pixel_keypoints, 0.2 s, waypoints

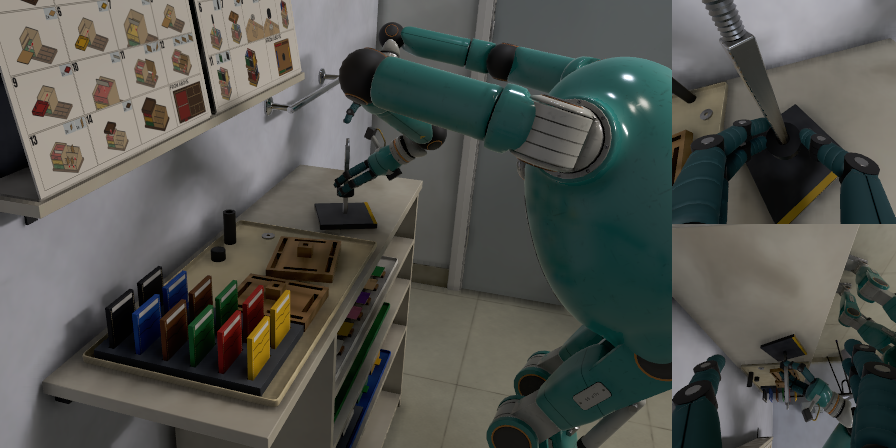R 102 -264 1709, -19 97 -17, 95 14 -27, 126, tips 0 -75 146, 12 74 147, -12 74 147. L 25 -86 1526, -74 45 50, 49 -15 86, 32, tips 0 25 146, 12 -23 146, -12 -25 147. Base. Camera 611, 3 -92 -40

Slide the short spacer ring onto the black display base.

R547280500511341500566349500 L549425509514462507504465511t500497500i500501500m500502499 B500500500
